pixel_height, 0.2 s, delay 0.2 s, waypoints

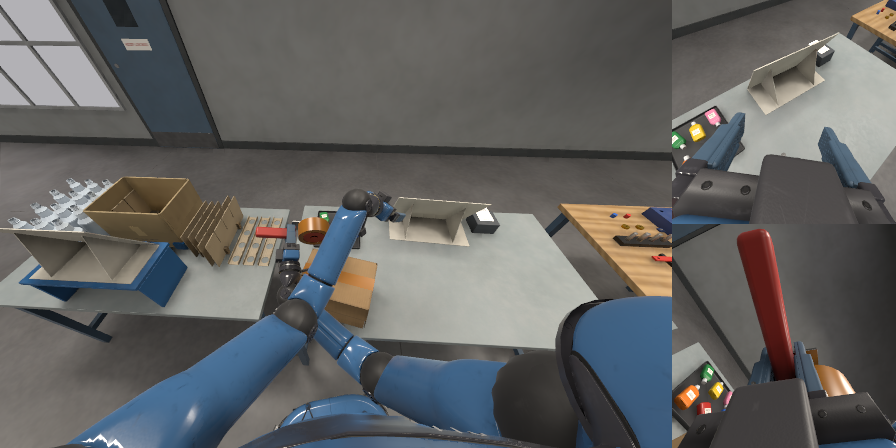R -158 588 514, -9 -21 97, 27 -94 -18, 26. L 183 524 560, 57 60 55, 65 8 -76, 94. Base. Head -9 47. Camera 959, 0 73 68, 100 0 0

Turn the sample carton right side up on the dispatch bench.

R289229373500500499474 L388207435 B512361574
